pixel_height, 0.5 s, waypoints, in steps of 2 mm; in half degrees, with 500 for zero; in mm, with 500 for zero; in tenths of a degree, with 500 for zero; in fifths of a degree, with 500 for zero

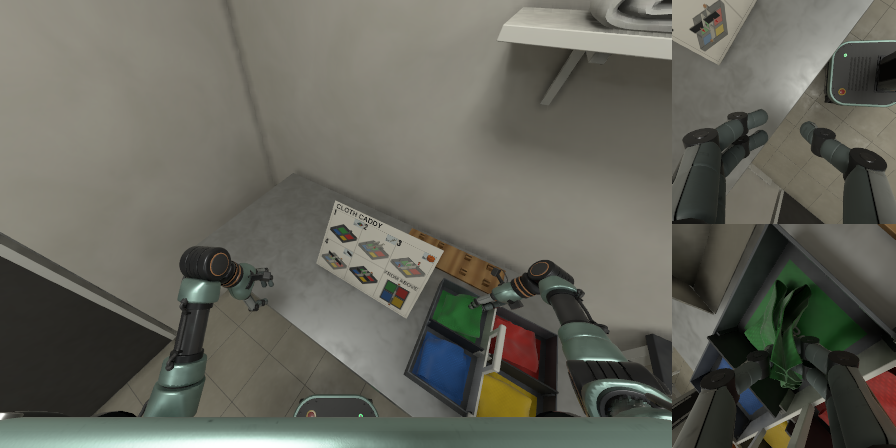R 479 763 296, -43 90 1, 89 42 17, 2, tips 0 -12 146, 12 6 147, -12 8 147. L -208 624 283, 26 95 16, -1 17 -99, 32, tips 0 25 146, 12 -24 147, -12 -24 146. Base. Head 0 49. Camera 1659, 0 75 66, 100 0 0

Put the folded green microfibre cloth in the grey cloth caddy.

R474307435502499483498t500513494i500491496m500490496 L264291518500500500501t500501500i500500500m500500500 B500500500
